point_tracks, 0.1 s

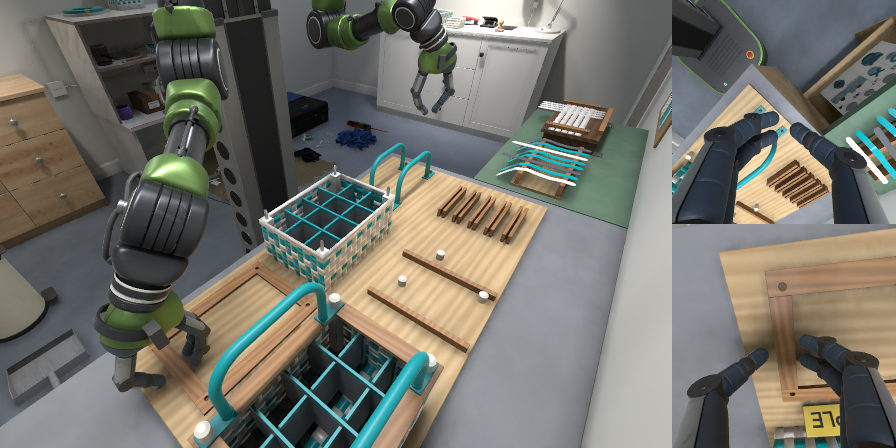R -231 202 464, 2 77 64, 65 -49 58, 33, tips 0 -26 145, 12 25 146, -12 25 146. L 246 -307 854, 2 77 64, 100 -4 1, 12, tips 0 15 145, 12 -14 147, -12 -14 146. Base. Camera 1273, -3 -77 -64
0: (139.8, 314.8, 0.388)
1: (155.5, 378.9, 0.449)
2: (190.5, 350.9, 0.480)
3: (0.000, -0.026, 0.145)
4: (0.012, 0.025, 0.146)
5: (-0.012, 0.025, 0.146)
10: (436.7, 56.1, 0.777)
11: (434.7, 106.0, 0.854)
12: (422.7, 106.4, 0.854)
13: (0.000, 0.015, 0.145)
14: (0.012, -0.014, 0.147)
15: (-0.012, -0.014, 0.146)
base: (0.000, 0.000, 0.000)

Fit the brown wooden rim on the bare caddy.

0: (127.1, 324.3, 0.380)
1: (144.7, 388.5, 0.440)
2: (181.2, 359.3, 0.471)
4: (0.012, 0.024, 0.146)
10: (436.7, 56.1, 0.777)
11: (434.7, 106.0, 0.854)
12: (422.6, 106.4, 0.854)
15: (-0.012, -0.014, 0.147)
